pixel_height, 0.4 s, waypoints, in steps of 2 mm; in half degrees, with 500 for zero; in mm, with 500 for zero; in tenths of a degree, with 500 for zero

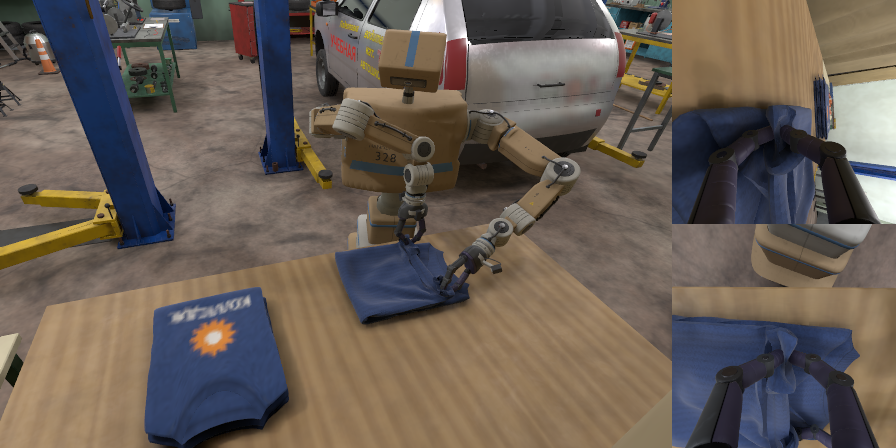R 248 741 930, 1 100 -5, 96 1 26, 1, tips 0 -6 143, 0 11 144. L 318 744 735, -73 39 -56, -40 -91 -11, 2, tips 0 2 144, 0 -17 144. Base. Camera 1574, 1 59 81, 100 -2 0

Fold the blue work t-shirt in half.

R408241415501500499499t500523486i500467479 L444286414500500501498t500476484i500534481 B500500500
